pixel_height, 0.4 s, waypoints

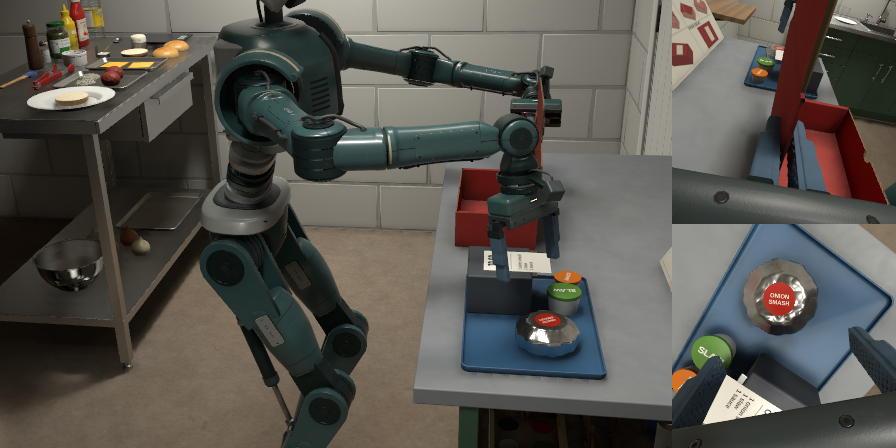R 286 621 1209, 12 98 -15, -79 1 -61, 110. L 406 583 1727, -20 25 -95, -98 1 21, 8. Base. Camera 757, -2 41 91, 100 4 0

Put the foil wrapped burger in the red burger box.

R544317051500501501501 L534136170501500500497 B500500500
